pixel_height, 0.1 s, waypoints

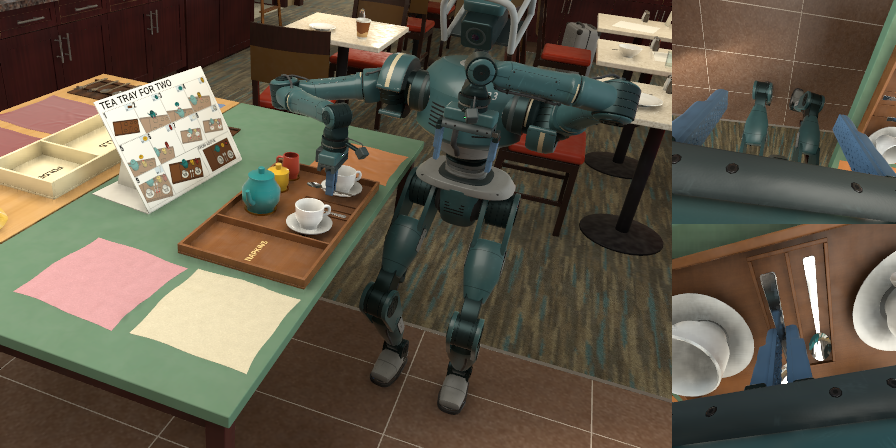R 48 752 1513, 0 100 1, -34 1 -94, 7. L 331 551 1306, 0 100 0, -90 0 44, 110. Base. Camera 810, 4 49 87, 100 -8 0

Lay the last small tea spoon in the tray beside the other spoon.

R330190054499500500498 L461159259 B500500500
